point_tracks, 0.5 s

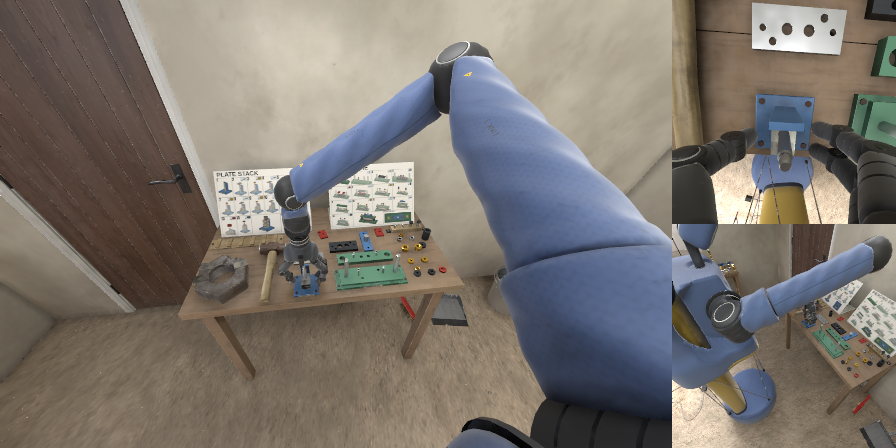R -109 194 800, 2 78 62, 99 -9 9, 68, tips 0 -46 173, 15 45 175, -15 44 175. Base. Head -14 38. Camera 1502, 0 -78 -62
0: (300.7, 253.7, 0.726)
1: (292.1, 278.6, 0.796)
2: (316.7, 275.9, 0.804)
3: (0.000, -0.046, 0.173)
4: (0.015, 0.045, 0.175)
5: (-0.015, 0.044, 0.175)
base: (0.000, 0.000, 0.000)
head: (-0.243, 0.663)

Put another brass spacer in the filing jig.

0: (304.8, 228.4, 0.678)
1: (295.3, 256.7, 0.750)
2: (321.5, 255.7, 0.752)
5: (-0.015, 0.045, 0.175)
